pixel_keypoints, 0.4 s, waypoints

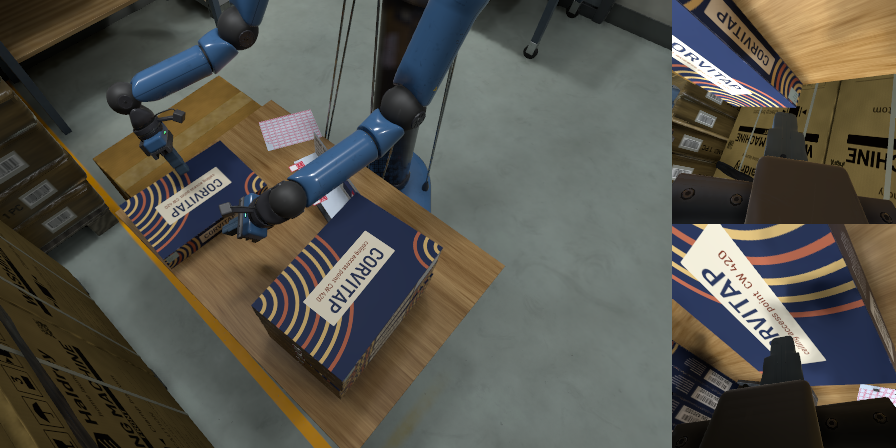R -416 -149 1149, 39 66 64, -26 -59 77, 0. L -251 14 1005, -69 28 67, 3 93 -37, 0. Base. Camera 1694, -1 -50 -86

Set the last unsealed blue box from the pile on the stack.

R302346537327400544324396541 L414468594391501588387490582 B500500500
